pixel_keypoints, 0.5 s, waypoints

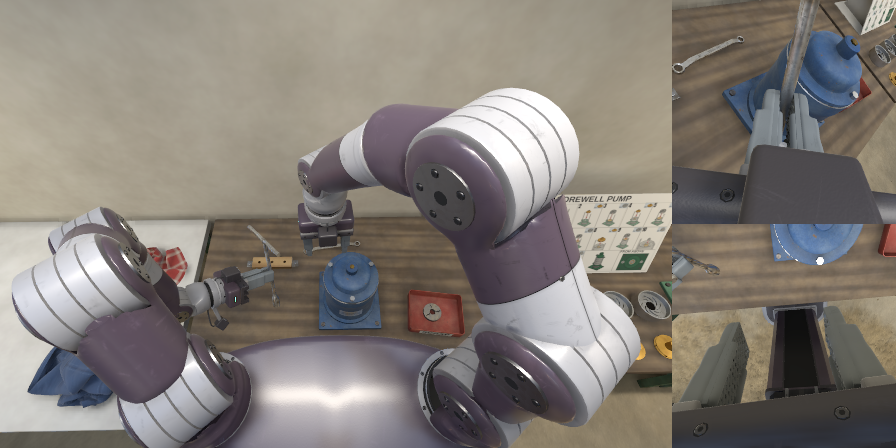R -19 45 660, -1 55 84, 99 -8 7, 60. L -178 131 836, 76 -21 61, 64 39 -66, 9. Base. Camera 1060, 0 -55 -84

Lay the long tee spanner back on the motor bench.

R570499490540539506578556477 L385597514428581537424580529 B500500500
